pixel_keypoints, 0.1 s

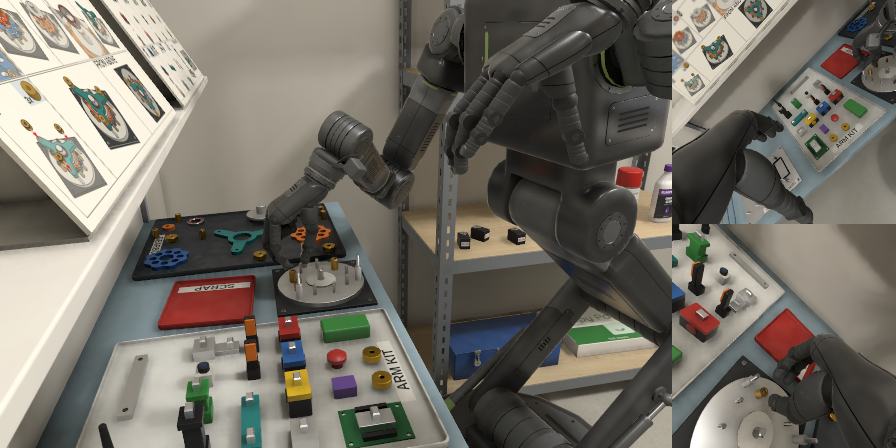R -72 58 873, 4 93 37, -96 14 -26, 19, tips 16 29 125, 24 63 126, 6 63 126, -10 42 57, -22 41 52. L 178 -68 499, 5 92 38, 100 -3 -4, 96, tips 15 12 123, 21 -106 124, 4 -106 125, -13 -107 122, -28 -104 102. Base. Camera 1185, -4 -93 -38

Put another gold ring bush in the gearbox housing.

R438431525456525524431530525t499498499i500503500m500503500r500499505l501499504 L690200500738392499619400500
